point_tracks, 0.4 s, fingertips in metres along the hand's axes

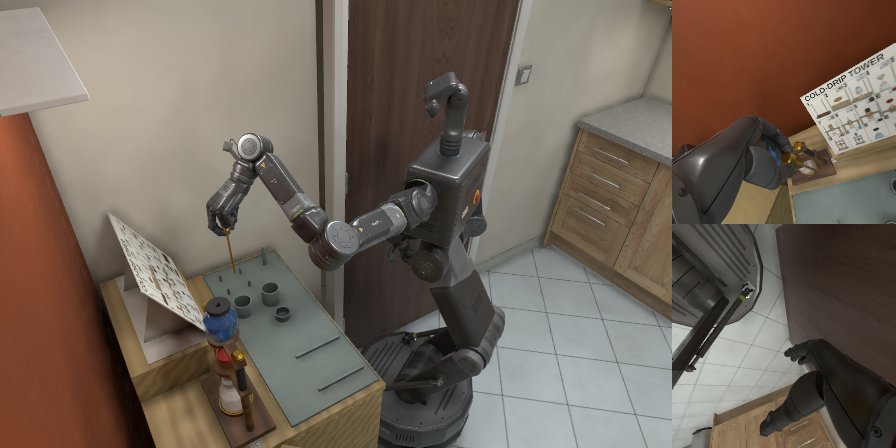R 357 155 2046, 90 39 18, -32 34 88, 96, tips 15 -12 123, 21 106 124, 4 106 125, -13 107 122, -28 104 102. L -281 10 1271, 0 80 60, 73 -41 54, 12, tips 15 -33 124, 24 -60 125, 6 -60 125, -10 -42 56, -22 -42 51. Base. Camera 2055, 0 -80 -59
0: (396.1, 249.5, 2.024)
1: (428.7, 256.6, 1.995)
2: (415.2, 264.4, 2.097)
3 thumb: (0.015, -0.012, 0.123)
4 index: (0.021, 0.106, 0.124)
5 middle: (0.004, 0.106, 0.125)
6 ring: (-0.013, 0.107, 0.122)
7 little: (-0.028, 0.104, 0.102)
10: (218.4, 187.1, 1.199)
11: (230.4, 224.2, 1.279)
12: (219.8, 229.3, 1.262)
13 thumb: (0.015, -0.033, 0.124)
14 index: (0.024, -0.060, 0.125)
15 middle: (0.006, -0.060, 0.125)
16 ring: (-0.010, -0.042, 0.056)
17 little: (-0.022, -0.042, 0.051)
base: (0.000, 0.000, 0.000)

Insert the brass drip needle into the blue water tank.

0: (396.1, 249.5, 2.024)
1: (428.7, 256.6, 1.995)
2: (415.2, 264.3, 2.097)
10: (208.3, 189.0, 1.101)
11: (219.1, 230.0, 1.179)
12: (212.8, 234.3, 1.165)
13 thumb: (0.017, -0.049, 0.119)
14 index: (0.022, -0.051, 0.122)
15 middle: (0.006, -0.053, 0.122)
17 little: (-0.021, -0.042, 0.051)
